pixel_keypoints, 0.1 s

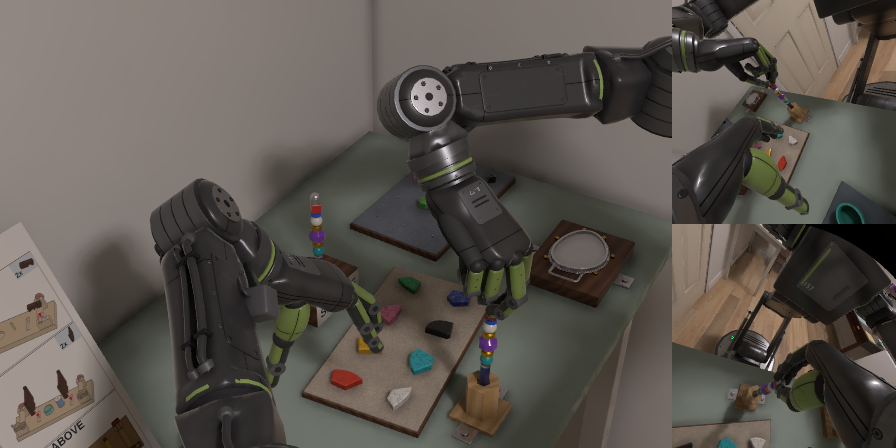R 163 78 955, 3 82 57, 63 43 -65, 2, tips 14 40 123, 24 55 125, 6 58 124, -10 40 62, -21 39 55. L -13 139 939, 5 82 56, -90 28 -33, 96, tips 15 12 123, 21 -106 124, 4 -106 125, -13 -107 122, -28 -104 102. Base. Camera 789, -3 -82 -57

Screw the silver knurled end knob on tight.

R662468500650601500657616500t503512496i498493497m500494497r500500498l500500499 L480560500435725500536671500 B500500500
